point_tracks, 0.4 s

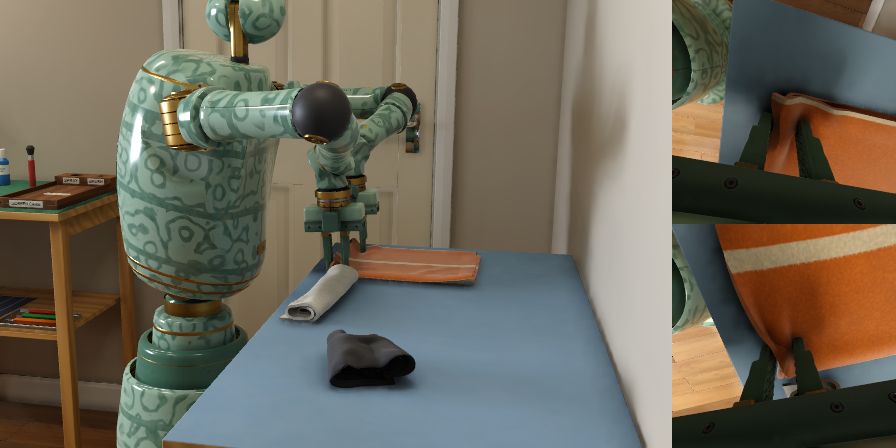R 4 82 1555, 6 98 19, 98 -2 -20, 19. L 39 48 1715, 7 98 20, 98 -3 -19, 26. Base. Camera 1217, 1 -98 -21
0: (332.9, 204.3, 1.532)
1: (326.9, 265.4, 1.559)
2: (346.8, 265.1, 1.551)
10: (350.0, 190.3, 1.691)
11: (364.1, 245.4, 1.711)
12: (342.8, 245.9, 1.720)
base: (0.000, 0.000, 0.000)

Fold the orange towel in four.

0: (335.4, 206.1, 1.532)
1: (332.4, 267.0, 1.557)
2: (345.0, 267.0, 1.552)
10: (352.9, 191.5, 1.690)
11: (362.5, 246.8, 1.712)
12: (348.4, 246.8, 1.718)
